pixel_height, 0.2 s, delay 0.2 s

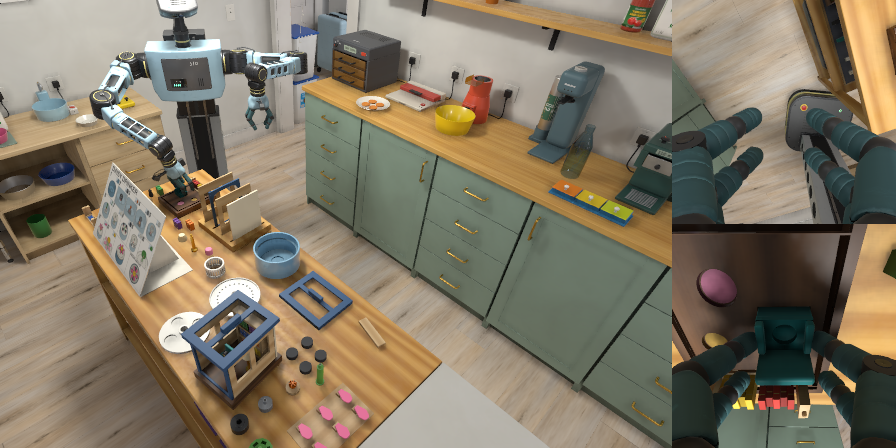R -609 1038 1490, 17 97 18, -73 -1 69, 37, tips 19 -26 131, 19 27 132, -19 38 131, -19 -38 131. L -292 821 1655, 0 100 0, -95 0 -32, 33, tips 19 25 131, 19 -25 131, -19 -26 131, -19 26 131. Base. Camera 1100, 2 63 77, 100 -4 0

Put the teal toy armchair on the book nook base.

R183186059502500498499t500500500i500500500m500501500r500499500 L259124279500500500501t500500500i500500500m500500500r500500500 B500500500
